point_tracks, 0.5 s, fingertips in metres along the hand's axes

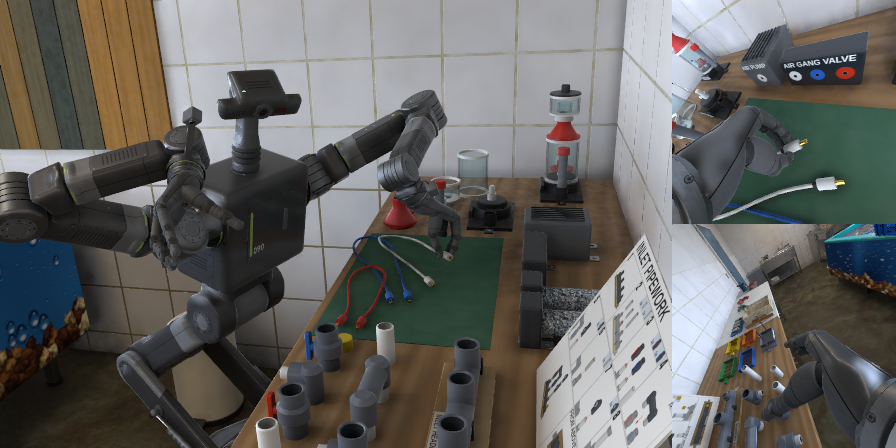R -199 21 1021, 68 62 -40, -70 36 -62, 96, tips 15 -12 123, 21 106 124, 4 106 125, -13 107 122, -28 104 102. L 249 63 1532, 8 97 22, -89 17 -43, 8, tips 14 -35 124, 24 -58 126, 5 -58 125, -10 -41 57, -22 -41 51. Base. Camera 669, -7 -93 -35
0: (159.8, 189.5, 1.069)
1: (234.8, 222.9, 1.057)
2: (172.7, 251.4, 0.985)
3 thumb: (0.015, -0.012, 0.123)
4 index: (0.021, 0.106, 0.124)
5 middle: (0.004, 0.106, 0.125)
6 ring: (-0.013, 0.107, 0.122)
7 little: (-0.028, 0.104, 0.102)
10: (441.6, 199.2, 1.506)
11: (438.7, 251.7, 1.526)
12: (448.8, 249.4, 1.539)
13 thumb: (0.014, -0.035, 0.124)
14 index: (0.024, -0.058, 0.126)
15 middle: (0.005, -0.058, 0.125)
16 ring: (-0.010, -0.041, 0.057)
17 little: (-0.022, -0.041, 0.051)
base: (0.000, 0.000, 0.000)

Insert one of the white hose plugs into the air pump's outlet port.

0: (160.0, 189.5, 1.069)
1: (234.9, 222.9, 1.057)
2: (172.7, 251.3, 0.985)
10: (445.7, 183.5, 1.573)
11: (443.4, 234.7, 1.574)
12: (448.3, 234.1, 1.588)
13 thumb: (0.018, -0.061, 0.113)
14 index: (0.021, -0.044, 0.120)
15 middle: (0.005, -0.046, 0.119)
16 ring: (-0.010, -0.042, 0.056)
17 little: (-0.021, -0.041, 0.052)
